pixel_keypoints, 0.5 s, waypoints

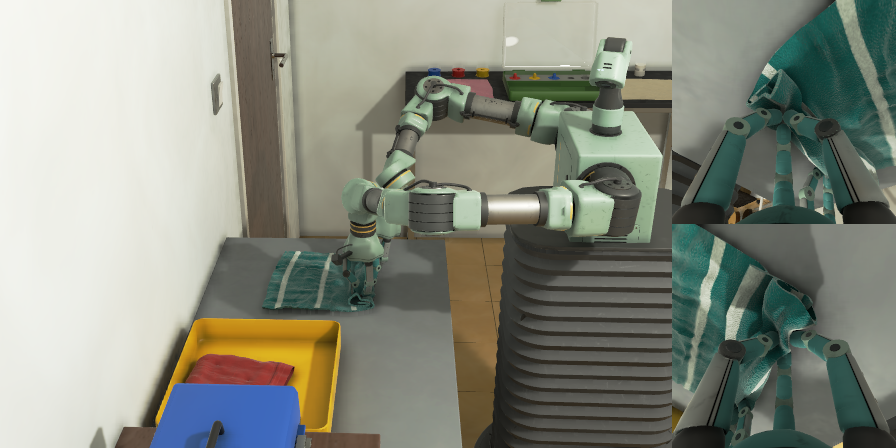R 91 95 2197, -21 86 46, 97 25 -1, 14, tips 0 -15 148, 14 8 147, -13 8 148. L 65 152 2062, 2 90 45, -97 -8 21, 6, tips 0 8 148, 9 -5 147, -12 -8 148. Base. Camera 1891, -2 -89 -45

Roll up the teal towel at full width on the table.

R546492500530552500538555500t500502499i491495499m502498498 L526526499522592499530593500t500496498i491505500m503502499 B500500500
